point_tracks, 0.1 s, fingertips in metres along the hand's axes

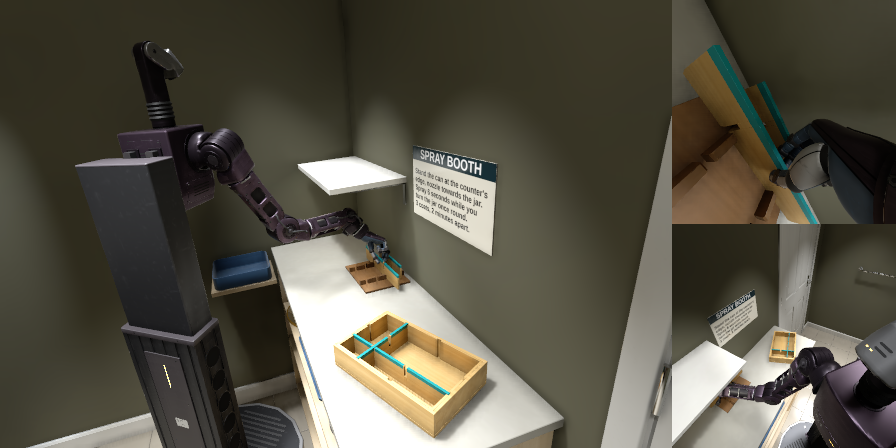R 165 134 1351, 22 97 -9, 95 -19 25, 7, tips 13 30 105, 20 49 106, 5 49 106, -9 34 56, -18 32 50. Base. Camera 1510, -9 -94 -34
0: (372.3, 227.7, 1.362)
1: (376.2, 260.0, 1.347)
2: (382.8, 258.5, 1.354)
3 thumb: (0.013, 0.030, 0.105)
4 index: (0.020, 0.049, 0.106)
5 middle: (0.005, 0.049, 0.106)
6 ring: (-0.009, 0.034, 0.056)
7 little: (-0.018, 0.032, 0.050)
base: (0.000, 0.000, 0.000)

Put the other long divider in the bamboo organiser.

0: (372.3, 228.8, 1.363)
1: (377.1, 260.9, 1.350)
2: (382.0, 259.8, 1.355)
3 thumb: (0.013, 0.036, 0.105)
4 index: (0.020, 0.043, 0.106)
5 middle: (0.005, 0.043, 0.106)
6 ring: (-0.009, 0.033, 0.056)
